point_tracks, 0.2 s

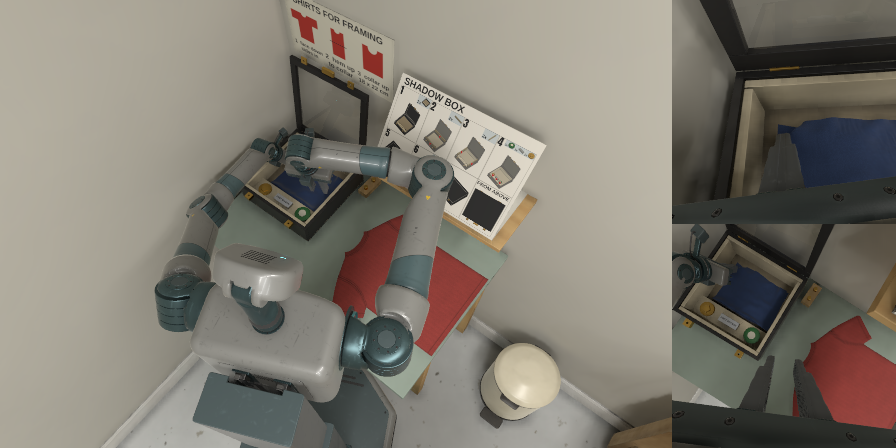R -52 -112 1492, 15 29 94, 96 20 -22, 30. L -161 -261 1939, 37 -1 93, 84 44 -33, 0. Base. Camera 1565, -9 -49 -87
0: (310.3, 171.2, 1.378)
1: (310.4, 185.1, 1.497)
2: (325.9, 188.2, 1.486)
10: (280.4, 153.8, 1.827)
11: (296.6, 158.6, 1.936)
12: (292.5, 156.6, 1.942)
base: (0.000, 0.000, 0.000)

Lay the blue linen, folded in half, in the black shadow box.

0: (310.3, 171.1, 1.379)
1: (310.4, 185.1, 1.498)
2: (325.9, 188.1, 1.487)
10: (282.1, 152.6, 1.832)
11: (298.2, 157.4, 1.941)
12: (294.1, 155.4, 1.947)
